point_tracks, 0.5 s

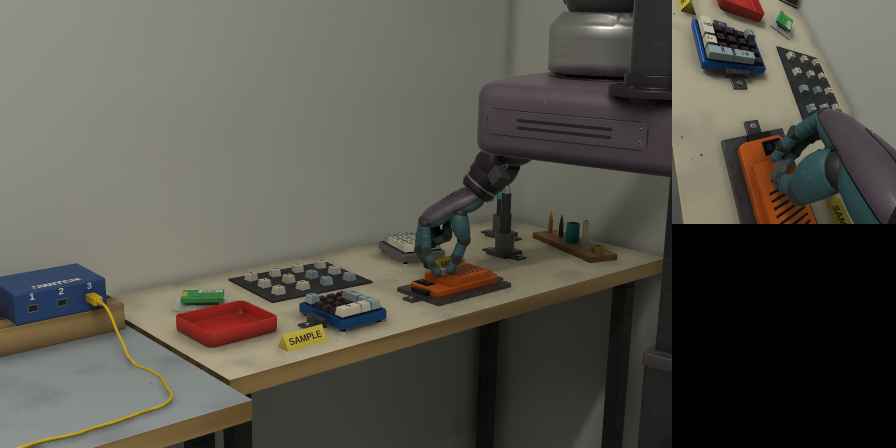R 176 71 1603, 1 97 23, -99 -2 14, 7, tips 13 34 123, 23 55 125, 6 57 125, -10 43 56, -22 42 51. Base. Camera 1311, 0 -97 -24
0: (442.4, 195.0, 1.575)
1: (449.7, 266.5, 1.601)
2: (433.3, 266.1, 1.604)
3: (0.013, 0.034, 0.123)
4: (0.023, 0.055, 0.125)
5: (0.006, 0.057, 0.125)
6: (-0.010, 0.043, 0.056)
7: (-0.022, 0.042, 0.051)
base: (0.000, 0.000, 0.000)

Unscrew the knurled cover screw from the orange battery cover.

0: (443.8, 194.7, 1.578)
1: (444.3, 264.2, 1.615)
2: (439.0, 267.1, 1.598)
3: (0.017, 0.051, 0.117)
4: (0.022, 0.048, 0.121)
5: (0.006, 0.050, 0.122)
7: (-0.021, 0.042, 0.051)
